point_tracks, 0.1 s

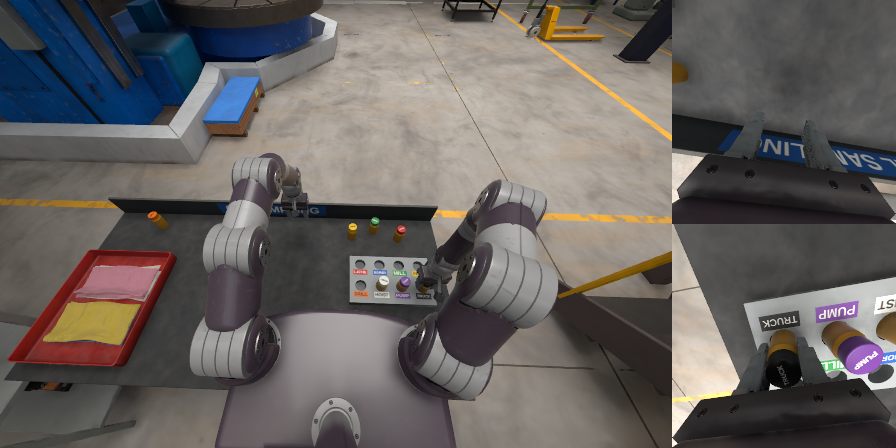R 329 225 832, 0 57 82, -100 -1 1, 38. L -155 -30 929, 0 57 82, -100 -2 1, 54. Base. Camera 875, 0 -57 -82
0: (435.3, 270.8, 0.733)
1: (431.4, 283.7, 0.832)
2: (415.7, 283.5, 0.832)
10: (293.1, 196.3, 0.831)
11: (288.7, 215.6, 0.930)
12: (306.5, 215.8, 0.929)
base: (0.000, 0.000, 0.000)

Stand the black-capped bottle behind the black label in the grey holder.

0: (435.0, 271.3, 0.736)
1: (430.5, 284.1, 0.835)
2: (416.1, 283.9, 0.835)
10: (293.2, 196.3, 0.831)
11: (288.7, 215.5, 0.930)
12: (306.5, 215.8, 0.929)
